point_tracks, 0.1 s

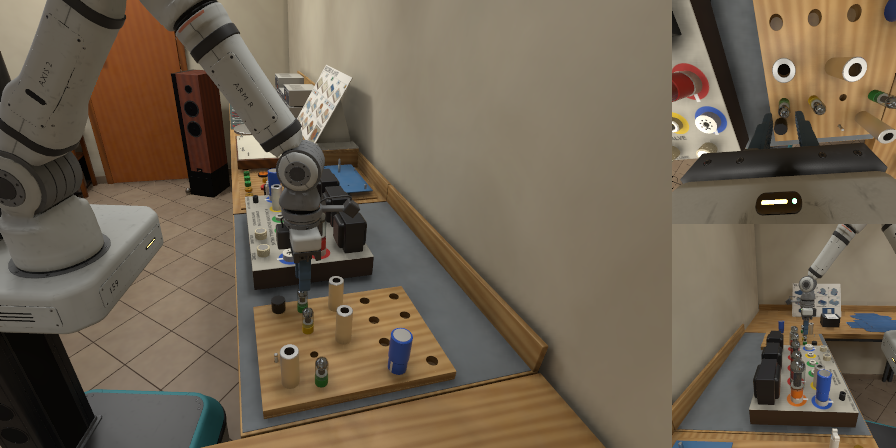R -63 102 712, -3 88 48, 24 47 -85, 32. Base. Camera 532, 3 -88 -48
0: (301.0, 221.2, 0.655)
1: (299.6, 269.0, 0.734)
2: (304.1, 285.3, 0.690)
base: (0.000, 0.000, 0.000)

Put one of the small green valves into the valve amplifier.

0: (300.8, 231.8, 0.665)
1: (299.4, 278.0, 0.744)
2: (303.8, 294.5, 0.700)
